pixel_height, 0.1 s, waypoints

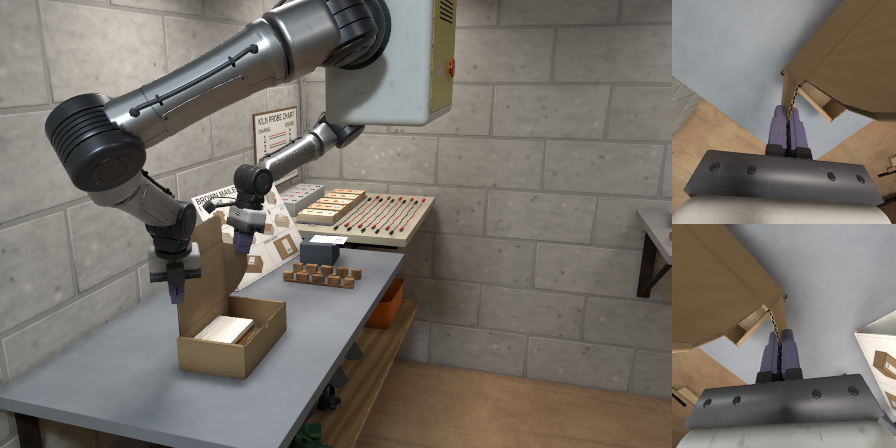R -239 444 1373, -20 97 -16, -65 -1 76, 2. L -322 444 1081, -8 97 25, 95 1 30, 2. Base. Camera 639, 0 27 96, 100 1 0

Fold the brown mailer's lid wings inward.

R243250193500551500498 L187290194499449500498 B500500500
